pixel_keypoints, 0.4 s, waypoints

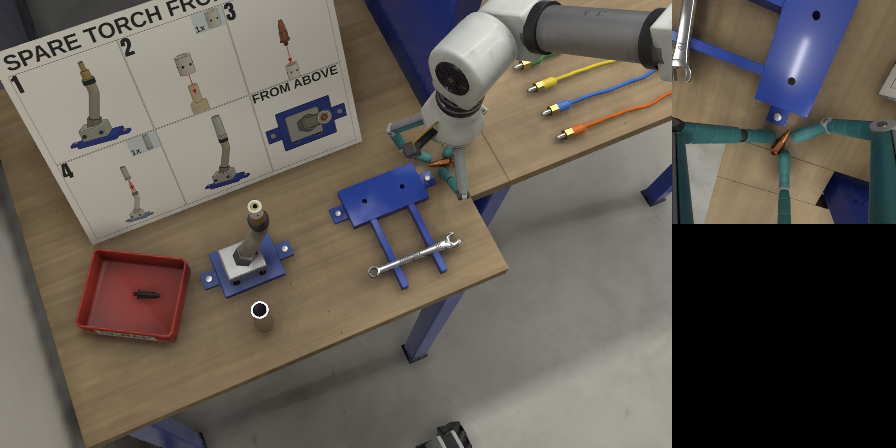R 154 -84 1109, -1 37 93, -24 -90 35, 22, tips 0 -18 167, 15 8 167, -15 9 167. Camera 980, 1 -37 -93

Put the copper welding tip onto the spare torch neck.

R613359502605437501597396503t500500500i499500500m500500500
